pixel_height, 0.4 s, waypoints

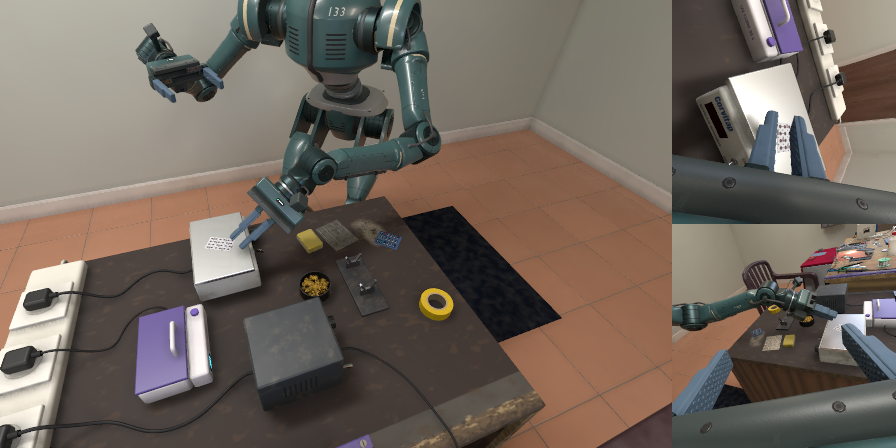R -318 308 800, 70 17 -70, -71 0 -71, 110. L -177 476 480, -71 50 -49, -68 -66 31, 14. Camera 574, 2 67 74, 100 -2 0

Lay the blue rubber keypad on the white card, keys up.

R195088265 L243228115488513487500
